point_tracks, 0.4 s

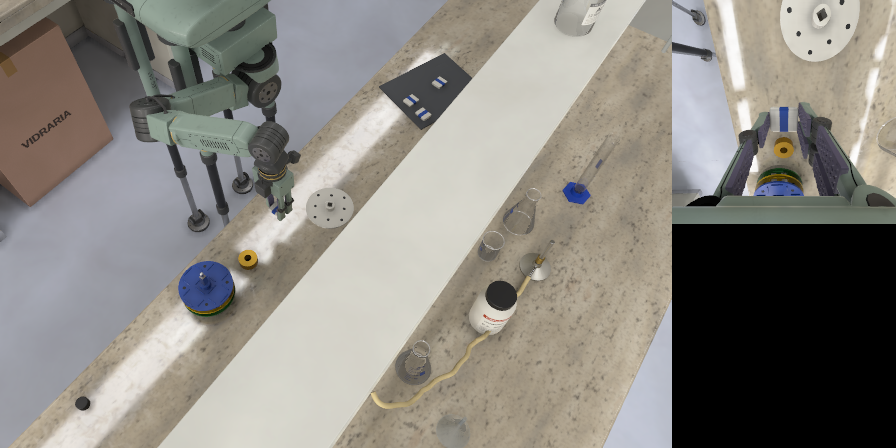R -145 -45 1426, -1 51 86, 78 54 -31, 35. Base. Camera 2219, 2 -52 -86
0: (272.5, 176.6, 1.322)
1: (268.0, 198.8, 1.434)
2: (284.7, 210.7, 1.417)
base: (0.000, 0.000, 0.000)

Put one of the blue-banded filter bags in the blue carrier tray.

0: (238.8, 204.3, 1.282)
1: (236.4, 225.7, 1.393)
2: (253.1, 237.3, 1.377)
